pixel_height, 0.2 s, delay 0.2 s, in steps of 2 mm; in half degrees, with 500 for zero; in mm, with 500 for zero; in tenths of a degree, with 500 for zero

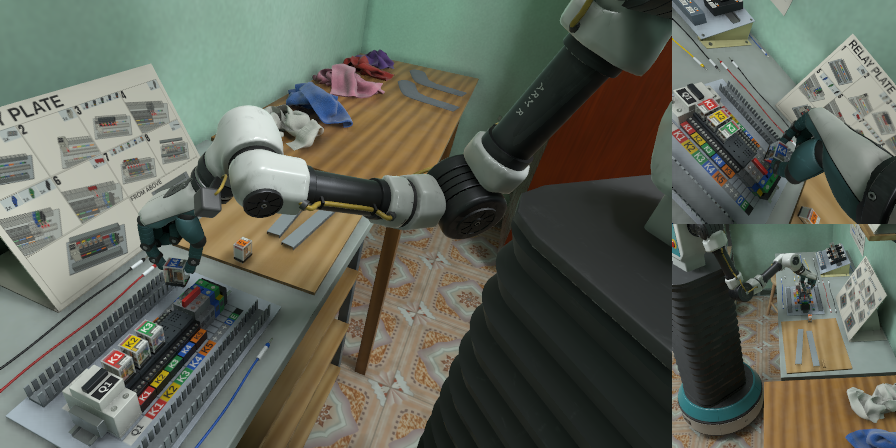R -187 422 468, -1 100 -1, -100 -1 9, 14, tips 15 25 124, 16 63 126, 7 45 63, -10 43 56, -22 42 51. Base. Camera 1322, 6 57 82, 99 -11 0

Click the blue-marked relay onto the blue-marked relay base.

R159302439501533499486t502516496i502484495m500500500r500499500l500500500 B500500500
